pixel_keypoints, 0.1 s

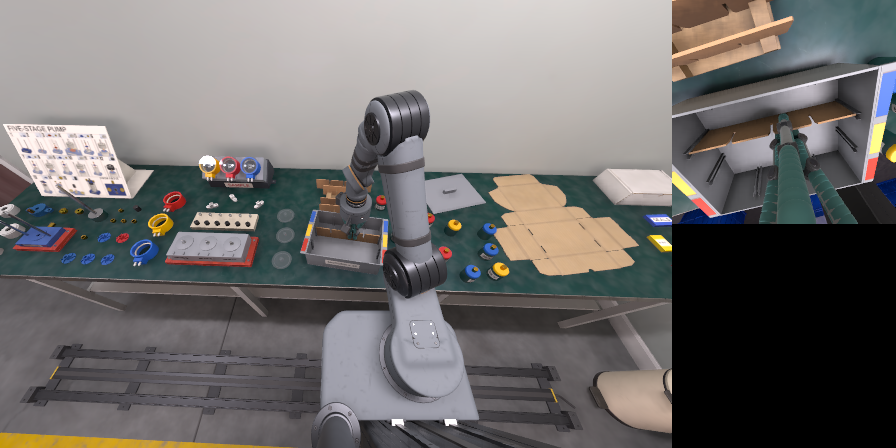R 63 42 853, 1 58 81, 94 -29 20, 7. Base. Head 0 54. Camera 764, 0 -58 -81

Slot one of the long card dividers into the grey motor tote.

R517486501511518500521512502 E499500
